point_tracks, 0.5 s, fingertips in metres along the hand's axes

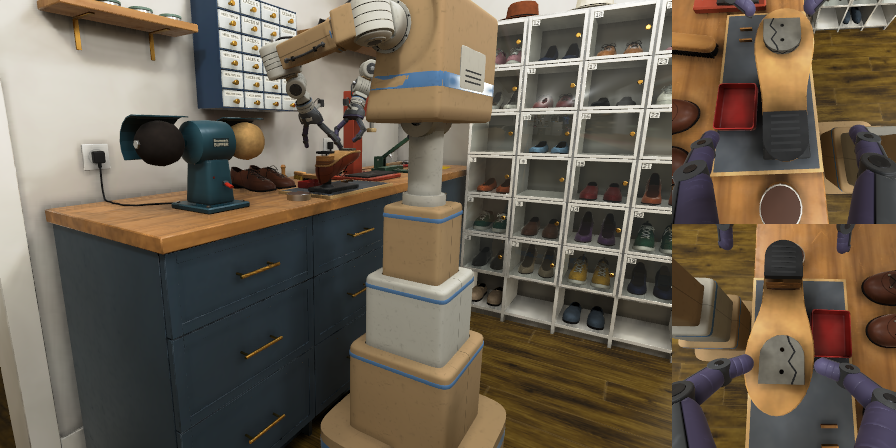R 39 -322 1629, -28 94 -18, -80 -13 59, 57, tips 0 -37 136, 0 37 136. L -49 -284 1512, 34 70 63, 81 12 -57, 126, tips 0 75 146, 0 -75 147. Base. Camera 1135, 0 -98 -22
0: (353.7, 112.1, 1.651)
1: (353.4, 140.0, 1.607)
2: (337.2, 139.7, 1.652)
3 thumb: (0.000, -0.037, 0.136)
4 index: (0.000, 0.037, 0.136)
10: (308.8, 115.1, 1.436)
11: (337.9, 144.2, 1.470)
12: (305.6, 143.5, 1.553)
13 thumb: (0.000, 0.075, 0.146)
14 index: (0.000, -0.075, 0.147)
base: (0.000, 0.000, 0.000)

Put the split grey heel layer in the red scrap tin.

0: (353.4, 117.9, 1.655)
1: (353.4, 145.9, 1.612)
2: (337.2, 145.6, 1.657)
4 index: (0.000, 0.036, 0.136)
10: (308.8, 115.1, 1.436)
11: (338.0, 144.2, 1.470)
12: (305.7, 143.6, 1.554)
